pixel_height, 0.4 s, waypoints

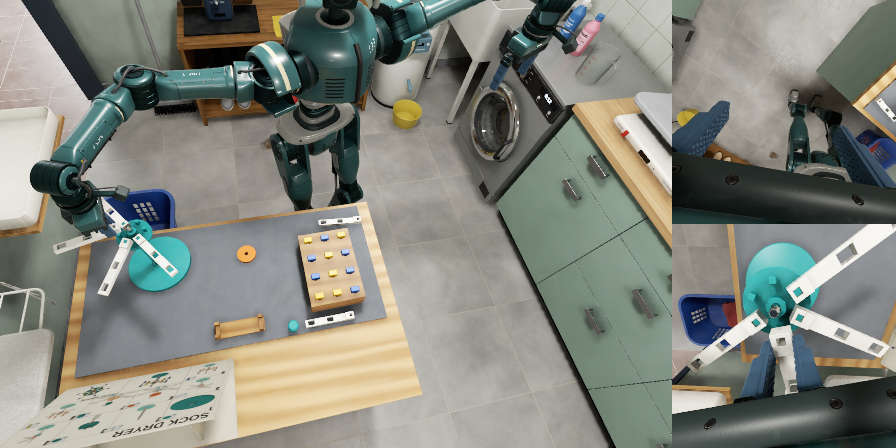R -489 794 410, -1 100 3, 45 3 -89, 20. L 511 608 809, 0 100 0, -80 0 -60, 110. Base. Camera 1070, 6 87 49, 100 -7 0

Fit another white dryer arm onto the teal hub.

R104230260500503500481 L508076463 B500500500
